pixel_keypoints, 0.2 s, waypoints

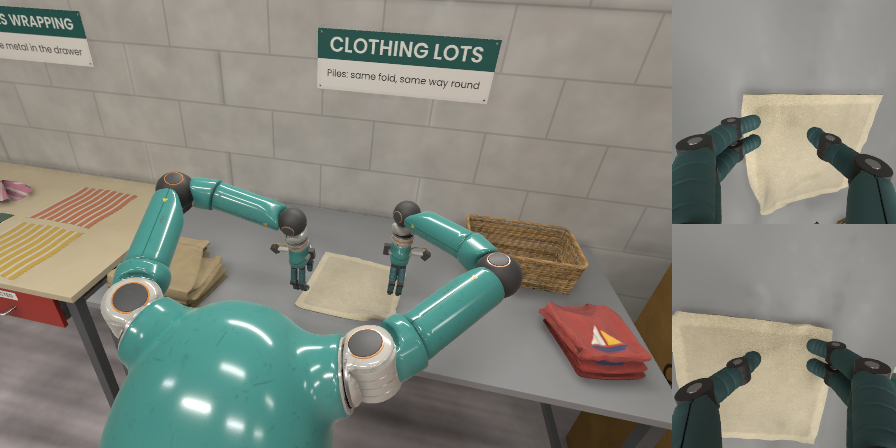R 171 175 1150, -7 86 51, -15 50 -85, 47, tips 0 -33 146, 12 31 147, -12 31 146. L -87 154 1153, 9 68 73, 27 -72 64, 48, tips 0 33 146, 12 -32 146, -12 -32 146. Base. Camera 828, 4 -85 -52

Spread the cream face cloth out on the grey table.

R563531511557570514556593508t500500500i500500500m500499500 L471526526479558516473579519t500500500i500500500m500500500 B500500500
